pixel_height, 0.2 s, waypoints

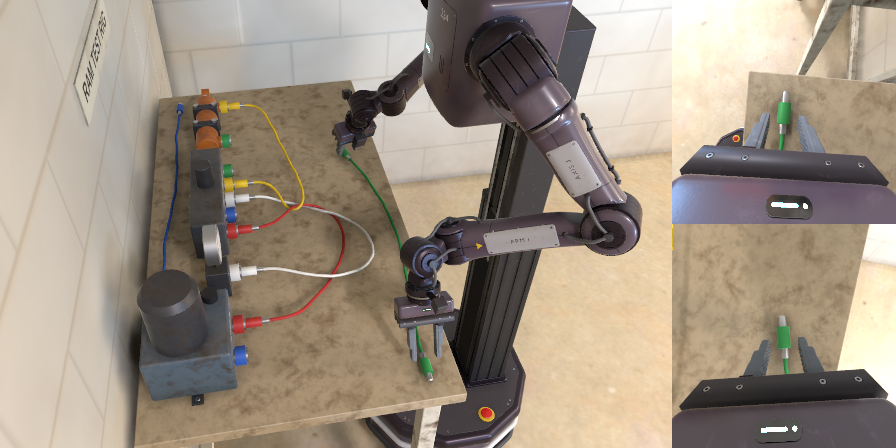R 21 1050 1453, -19 91 38, 89 0 46, 40. L 171 1048 745, 7 91 -42, -99 0 -16, 40. Base. Camera 1088, -1 68 73, 100 1 0

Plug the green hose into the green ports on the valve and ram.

R345151020500500500500 L425360021500500500500 B500500500
